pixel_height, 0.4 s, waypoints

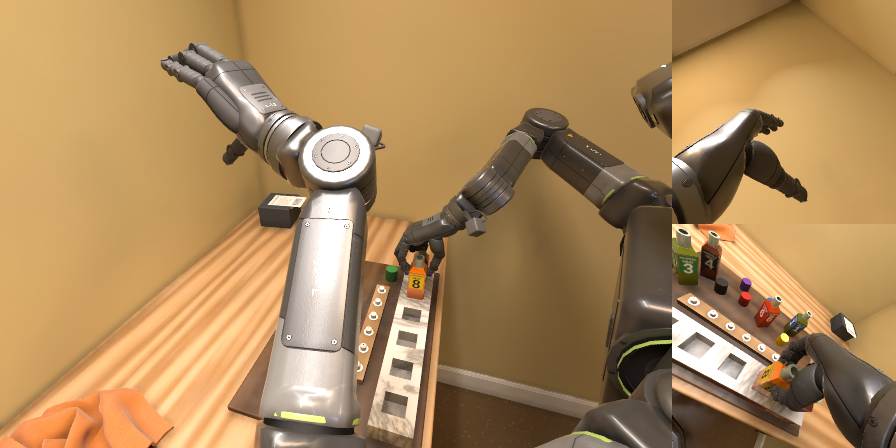R 170 458 599, -2 100 0, -95 -2 31, 30, tips 15 23 124, 23 69 125, 6 69 125, -10 42 56, -22 41 51. L -161 87 449, -74 34 58, 27 94 -21, 96, tips 15 12 123, 21 -106 124, 4 -106 125, -13 -107 122, -28 -104 102. Camera 574, -1 49 87, 100 2 0

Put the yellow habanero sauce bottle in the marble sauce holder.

R416275096500500500485t502525492i499488496m500488495r500500500l500500500 L212112488
